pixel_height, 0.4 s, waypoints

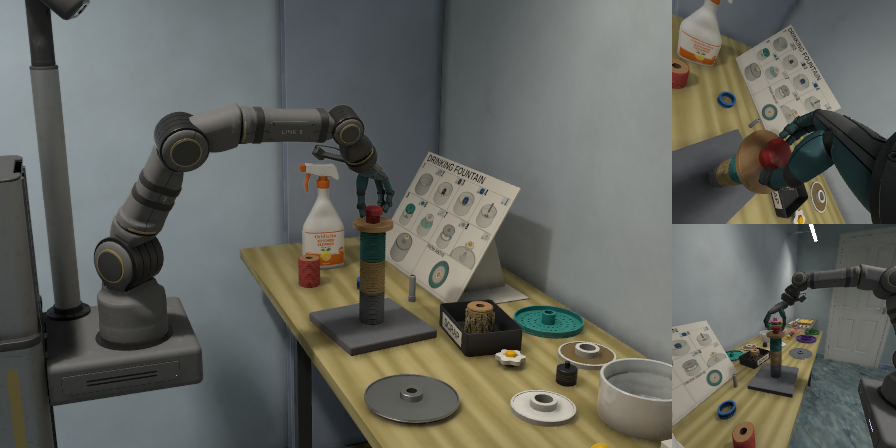R 76 450 1632, 0 100 -2, 66 2 75, 50, tips 13 8 104, 18 71 105, 3 71 105. Base. Camera 722, 0 28 96, 100 0 0

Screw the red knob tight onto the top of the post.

R372207274502414501499t500500500i500500500 B500500500
